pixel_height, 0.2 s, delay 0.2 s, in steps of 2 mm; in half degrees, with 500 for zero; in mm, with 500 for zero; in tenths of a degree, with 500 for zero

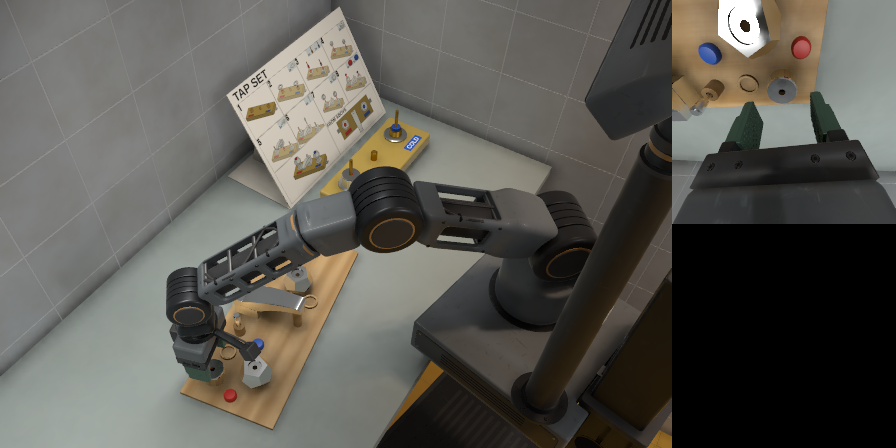R -233 1017 564, 0 100 -1, -25 -1 -97, 60. Base. Camera 1938, 0 76 65, 100 0 0

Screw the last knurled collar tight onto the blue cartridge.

R209361451501500500500
